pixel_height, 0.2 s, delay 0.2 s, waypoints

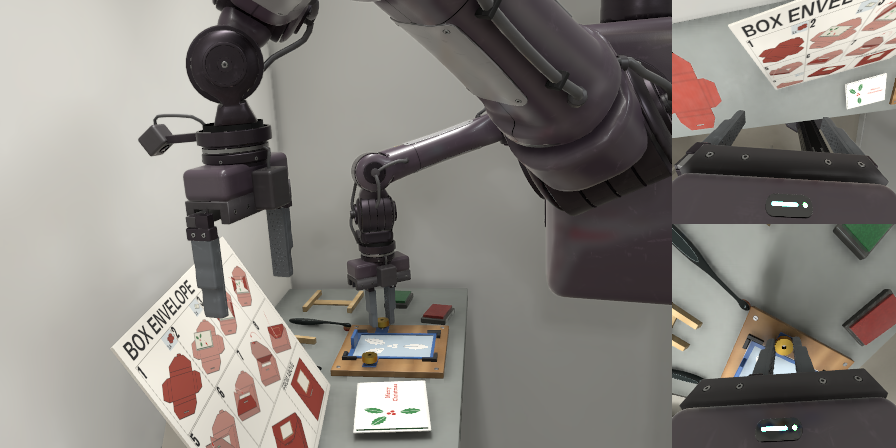R 51 476 1206, 0 100 1, 92 0 38, 24. L -98 200 625, 1 100 0, 43 0 90, 110. Base. Camera 511, -2 23 97, 100 8 0

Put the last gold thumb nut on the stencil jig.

R381318034500498500510 L251282311500501500500 B500500500
